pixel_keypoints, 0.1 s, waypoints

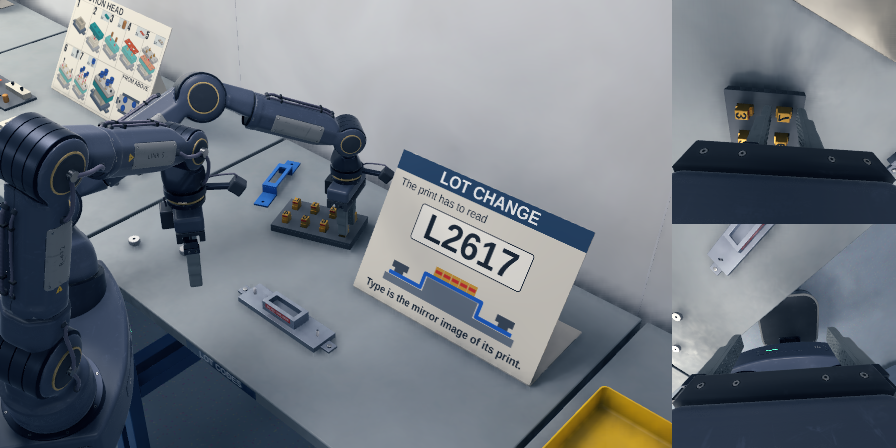R -247 59 1493, 0 81 58, 21 57 -79, 110. L 23 0 1890, 0 81 59, -38 54 -75, 32. Base. Camera 1150, 0 -81 -58

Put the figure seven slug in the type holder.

R350464499355517500359584500 L510433502508505508511498496 B500500500
